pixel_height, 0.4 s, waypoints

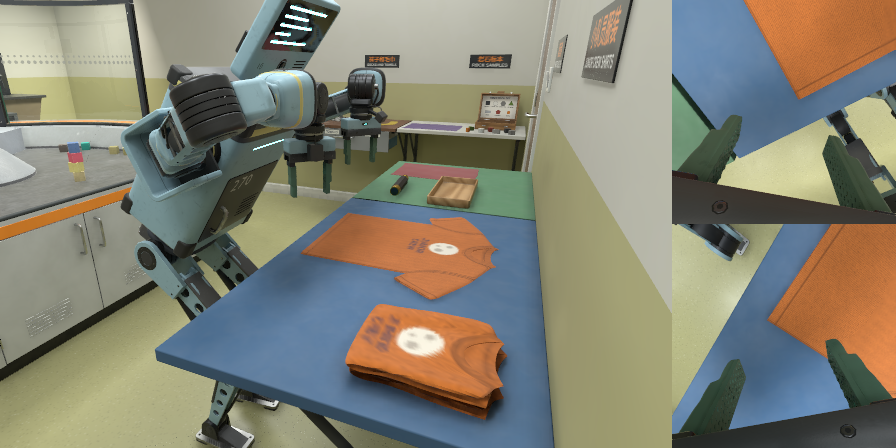R -60 277 960, 0 100 0, 91 0 42, 72. L 74 264 1253, 0 100 0, -91 0 -42, 73. Base. Camera 439, 0 35 94, 100 0 0

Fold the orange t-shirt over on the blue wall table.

R311205124500529500489 L358173132500530500489 B500500500
